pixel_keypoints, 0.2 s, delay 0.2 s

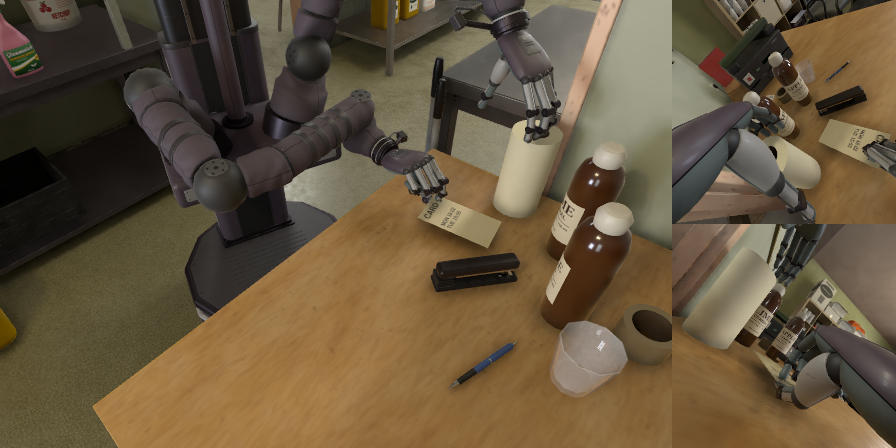R 220 -45 926, 50 86 7, 41 -16 -90, 0, tips 13 40 136, 17 48 123, 7 35 80, -9 32 70, -22 32 63. L 324 -202 822, 4 72 69, -43 -61 66, 114, tips 15 24 137, 21 -109 141, 4 -109 141, -13 -110 136, -28 -111 118. Camera 648, -5 -72 -69

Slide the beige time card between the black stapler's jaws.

R576399492599474496607470489t501507497i500498499m500499500r500500500l500500500 L683248500644319500693366500
